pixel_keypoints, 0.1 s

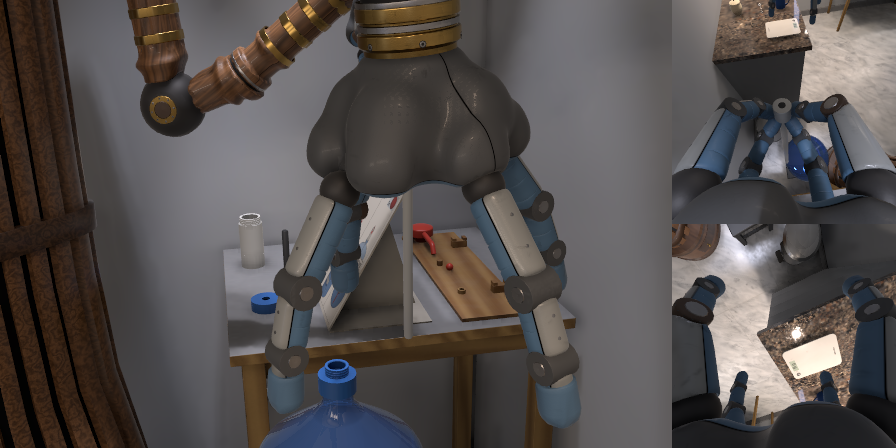R 63 66 485, 11 93 35, 52 25 -82, 195, tips 0 -110 179, 109 0 179, 0 109 179, -109 0 179. L 88 -180 940, 8 80 -59, -75 -35 -57, 17, tips 0 23 177, 23 -6 176, 5 -14 176, -11 4 176. Base. Camera 605, -3 -95 -32

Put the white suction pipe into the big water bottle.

R580387500509573500716752500i500500500m500500500r500500500 L517197521516266518528280507t502482489i480521488m481519487r521482485 B500500500
